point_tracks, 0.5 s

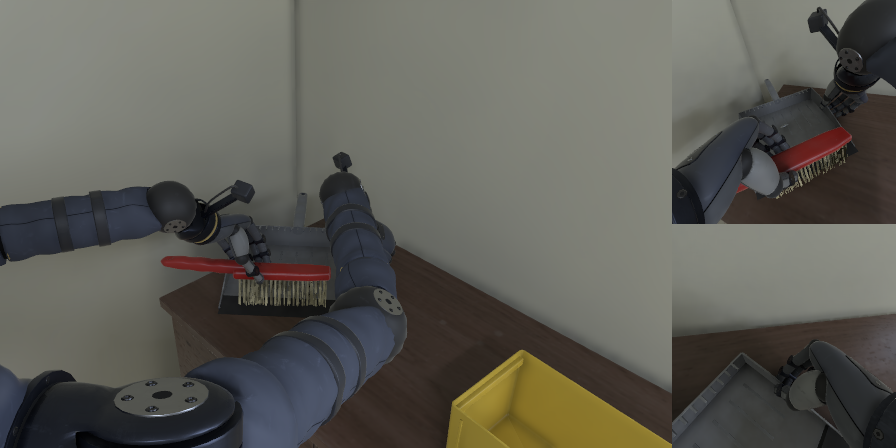R 44 68 1149, -32 58 75, 94 13 31, 0, tips 15 39 124, 21 53 125, 5 52 125, -12 48 121, -28 50 110. L -126 73 1012, 43 80 43, -9 51 -86, 30, tips 14 -24 125, 20 -69 125, 4 -68 125, -13 -66 122, -28 -65 109. Camera 694, 2 -85 -53
0: (382.3, 221.8, 1.059)
1: (353.4, 258.0, 1.146)
2: (363.1, 259.1, 1.152)
3: (0.015, 0.039, 0.124)
4: (0.021, 0.053, 0.125)
5: (0.005, 0.052, 0.125)
6: (-0.012, 0.048, 0.121)
7: (-0.028, 0.050, 0.110)
10: (223.7, 209.1, 0.961)
11: (257.0, 275.4, 0.991)
12: (262.9, 258.5, 1.033)
13: (0.014, -0.024, 0.125)
14: (0.020, -0.069, 0.125)
15: (0.004, -0.068, 0.125)
16: (-0.013, -0.066, 0.122)
17: (-0.028, -0.065, 0.109)

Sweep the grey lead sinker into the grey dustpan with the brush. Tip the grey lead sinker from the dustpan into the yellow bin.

0: (382.6, 222.0, 1.059)
1: (353.2, 257.8, 1.145)
2: (362.9, 259.0, 1.151)
3: (0.017, 0.078, 0.102)
4: (0.019, 0.031, 0.114)
5: (0.004, 0.042, 0.121)
6: (-0.011, 0.044, 0.119)
10: (211.0, 228.7, 0.884)
11: (248.6, 297.0, 0.920)
12: (253.3, 283.7, 0.949)
13: (0.016, -0.065, 0.106)
14: (0.020, -0.045, 0.117)
15: (0.005, -0.054, 0.120)
16: (-0.011, -0.060, 0.120)
17: (-0.028, -0.063, 0.109)
